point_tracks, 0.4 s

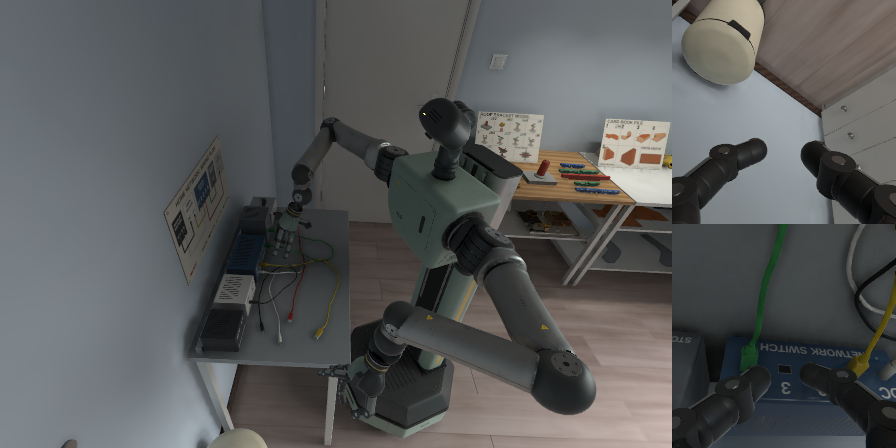R -238 69 1373, -48 75 45, 25 61 -75, 18, tips 0 -18 144, 23 88 141, 0 18 146, -23 87 141. L 33 452 839, -39 85 35, 61 53 -59, 22, tips 0 20 145, 23 -102 129, 0 -19 146, -23 -102 129. Base. Camera 1016, 5 -78 -63
0: (288.8, 217.4, 1.319)
1: (276.0, 236.9, 1.387)
2: (277.1, 242.9, 1.358)
3: (0.000, -0.018, 0.144)
4: (0.023, 0.088, 0.141)
5: (0.000, 0.018, 0.146)
6: (-0.023, 0.087, 0.141)
10: (368.9, 371.4, 0.796)
11: (353.6, 412.1, 0.826)
12: (343.0, 397.9, 0.851)
13: (0.000, 0.020, 0.145)
14: (0.023, -0.102, 0.129)
15: (0.000, -0.019, 0.146)
16: (-0.023, -0.102, 0.129)
base: (0.000, 0.000, 0.000)

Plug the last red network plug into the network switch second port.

0: (291.8, 224.4, 1.278)
1: (277.8, 246.2, 1.336)
2: (282.5, 253.2, 1.307)
3: (0.000, -0.022, 0.145)
4: (0.023, 0.102, 0.129)
5: (0.000, 0.021, 0.146)
6: (-0.023, 0.102, 0.130)
10: (368.5, 371.8, 0.796)
11: (353.3, 412.5, 0.826)
12: (342.6, 398.2, 0.851)
15: (0.000, -0.018, 0.146)
16: (-0.023, -0.102, 0.130)
